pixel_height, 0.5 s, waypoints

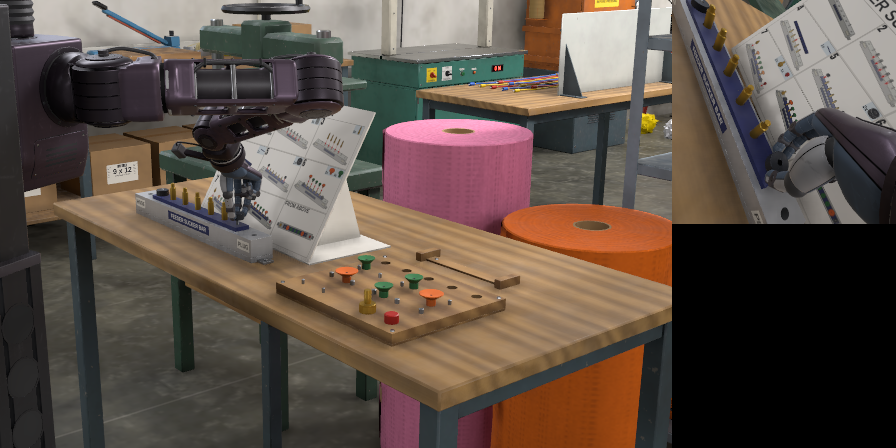R -186 474 1770, 1 100 -1, 35 0 94, 20, tips 13 22 104, 20 54 105, 6 55 105, -8 34 48, -18 34 44. Base. Camera 550, 0 27 96, 100 0 0

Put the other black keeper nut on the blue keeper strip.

R236214069500502500485t500508498i500497499m500496498r500500500l500500500 B500500500
